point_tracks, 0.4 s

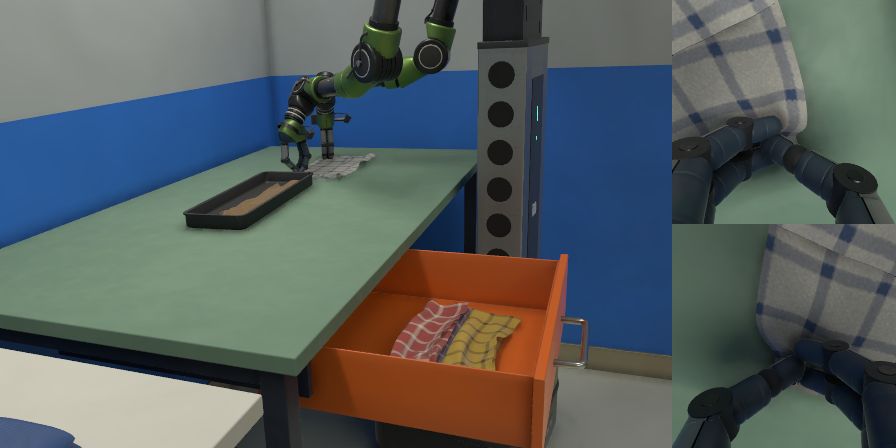R -29 -232 2166, 5 96 28, 9 27 -96, 0, tips 0 5 140, 12 16 145, -12 17 145. L -122 -158 1936, 5 96 28, -74 23 -63, 0, tips 0 -7 140, 12 -10 144, -12 -10 144. Base. Camera 1204, -5 -96 -28
0: (324.2, 116.9, 2.133)
1: (326.0, 152.7, 2.176)
2: (326.4, 153.7, 2.157)
3: (0.000, 0.005, 0.140)
4: (0.012, 0.016, 0.145)
5: (-0.012, 0.017, 0.145)
10: (291.0, 129.5, 1.902)
11: (291.3, 170.4, 1.930)
12: (296.6, 169.2, 1.942)
13: (0.000, -0.007, 0.140)
14: (0.012, -0.010, 0.144)
15: (-0.012, -0.010, 0.144)
base: (0.000, 0.000, 0.000)

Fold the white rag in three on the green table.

0: (324.6, 117.4, 2.133)
1: (326.1, 152.2, 2.196)
2: (327.3, 155.3, 2.138)
3: (0.000, -0.030, 0.145)
4: (0.012, 0.029, 0.146)
5: (-0.012, 0.028, 0.146)
10: (290.8, 129.7, 1.902)
11: (285.7, 171.9, 1.916)
12: (301.8, 168.2, 1.955)
13: (0.000, 0.030, 0.146)
14: (0.012, -0.030, 0.147)
15: (-0.012, -0.030, 0.147)
